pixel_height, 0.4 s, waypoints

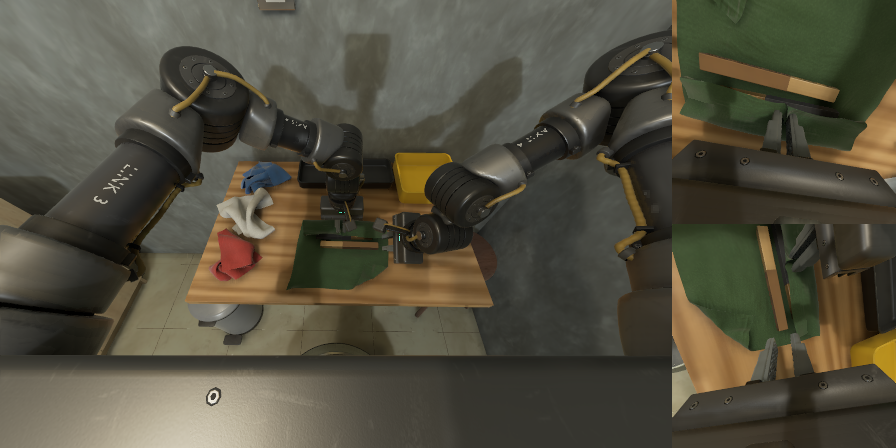R 135 522 306, -25 88 41, 2 -42 91, 20. L 16 568 383, 0 100 0, -100 0 2, 8. Base. Head 0 55. Camera 601, 0 82 57, 100 0 0

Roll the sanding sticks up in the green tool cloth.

R386241079500500500500 L340228030500499500495 B500500500 E503499
